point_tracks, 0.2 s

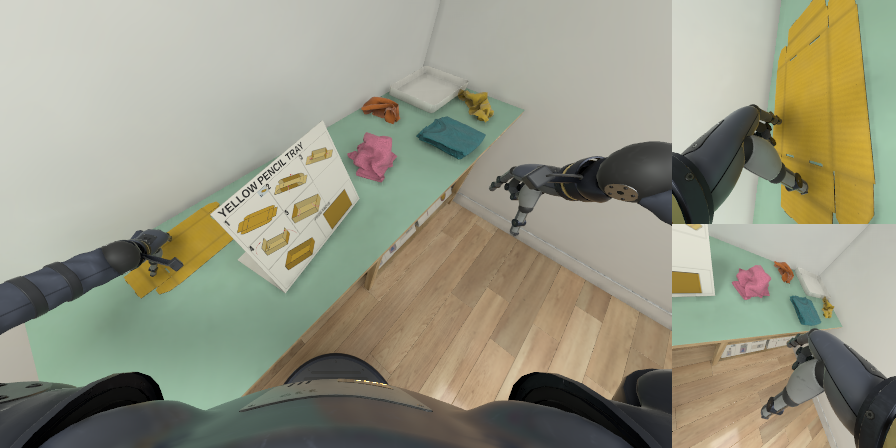R 360 -37 516, 0 57 82, 0 -82 57, 72, tips 15 -12 123, 15 106 123, 6 43 75, -10 40 66, -21 39 59. L -530 93 729, -41 52 75, -3 82 -58, 71, tips 17 12 123, 16 -104 124, 6 -43 75, -10 -40 66, -22 -39 60. Base. Head 0 55. Camera 674, 0 -57 -82
0: (542.4, 162.1, 0.417)
1: (512.0, 223.3, 0.489)
2: (494.7, 190.0, 0.542)
3: (0.015, -0.012, 0.123)
4: (0.015, 0.106, 0.123)
5: (0.006, 0.043, 0.075)
6: (-0.010, 0.040, 0.066)
7: (-0.021, 0.039, 0.059)
10: (153.9, 234.6, 0.638)
11: (153.4, 267.4, 0.703)
12: (166.7, 240.8, 0.755)
13: (0.017, 0.012, 0.123)
14: (0.016, -0.104, 0.124)
15: (0.006, -0.043, 0.075)
16: (-0.010, -0.040, 0.066)
17: (-0.022, -0.039, 0.060)
base: (0.000, 0.000, 0.000)
head: (0.000, 0.960)

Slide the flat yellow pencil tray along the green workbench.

0: (542.3, 162.2, 0.417)
1: (511.8, 223.3, 0.489)
2: (494.6, 190.2, 0.542)
3: (0.015, -0.011, 0.124)
4: (0.015, 0.105, 0.124)
6: (-0.010, 0.041, 0.066)
7: (-0.021, 0.039, 0.060)
10: (161.1, 235.9, 0.659)
11: (160.1, 267.8, 0.723)
12: (172.7, 241.5, 0.775)
13: (0.015, 0.012, 0.123)
14: (0.015, -0.105, 0.124)
head: (-0.002, 0.959)
